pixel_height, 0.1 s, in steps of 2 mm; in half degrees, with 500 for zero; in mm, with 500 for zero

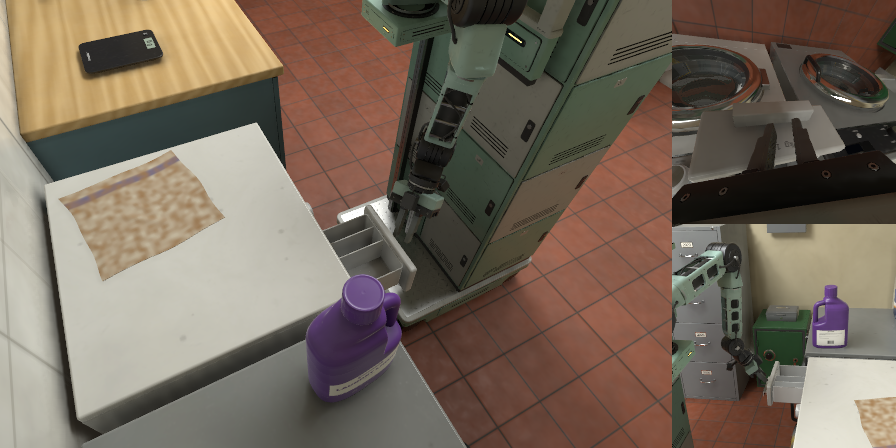R 185 840 608, -25 84 -48, 76 -14 -63, 22. Camera 1642, 2 80 60, 100 -3 0

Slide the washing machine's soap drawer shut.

R391238401500500500500
